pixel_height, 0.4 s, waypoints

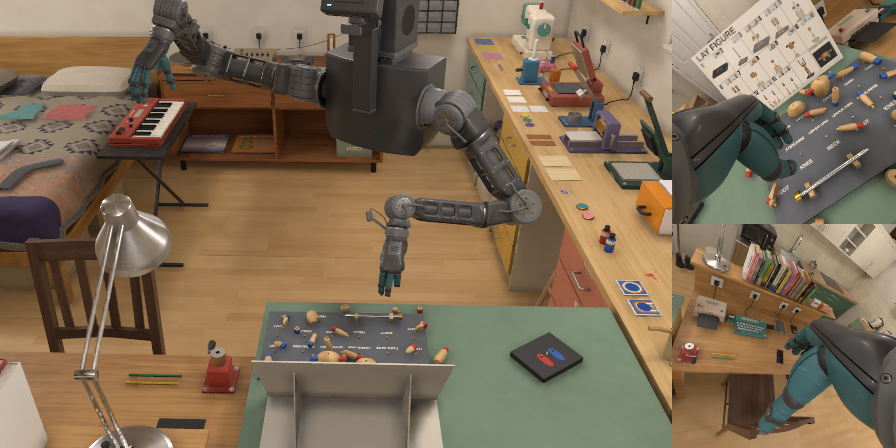R -484 576 1628, 0 100 0, -52 0 -86, 96, tips 15 -12 123, 21 106 124, 4 106 125, -13 107 122. L 133 1039 1370, -4 100 0, 14 0 99, 24, tips 15 -27 124, 24 -66 125, 7 -67 125, -10 -40 66. Base. Camera 1186, 0 52 85, 100 0 0

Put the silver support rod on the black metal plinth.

R157091609500500500500 L377311041499488495501t500500500i500500500m500501500r500500500 B500500500
